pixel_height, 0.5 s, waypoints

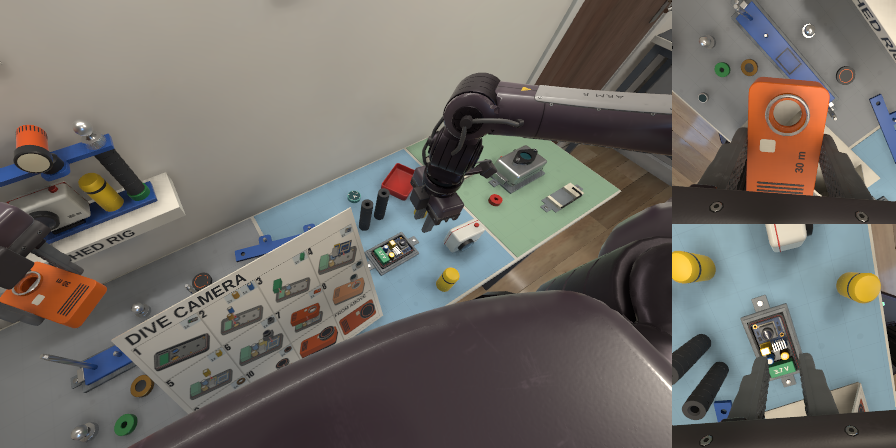R 193 552 362, 0 100 0, 31 0 -95, 25. L -361 367 134, 1 100 0, 29 0 96, 57. Base. Camera 718, 0 84 54, 100 0 0

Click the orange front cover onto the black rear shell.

R422220166500499500500 L048291350500500500490 B493472509
